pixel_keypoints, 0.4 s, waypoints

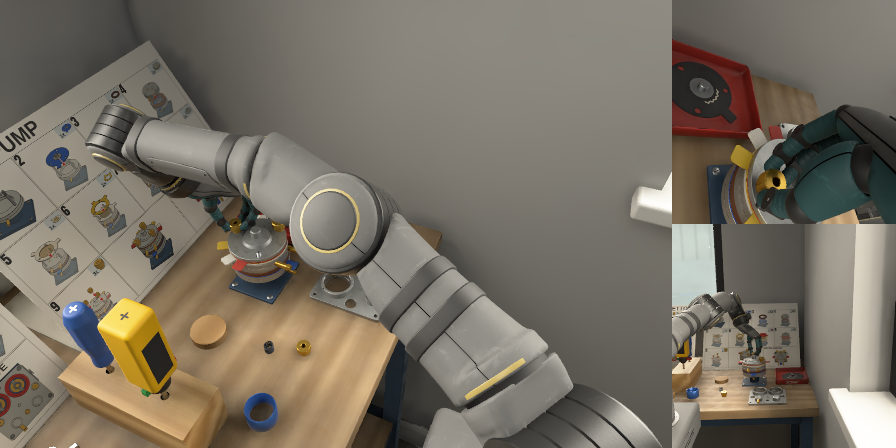R -152 -2 776, 3 71 70, 94 -25 23, 11, tips 12 28 105, 20 51 105, 4 51 105. Base. Camera 638, -3 -72 -69

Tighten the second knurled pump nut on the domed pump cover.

R384399501390505493407485509t500497500i500503500m500503500
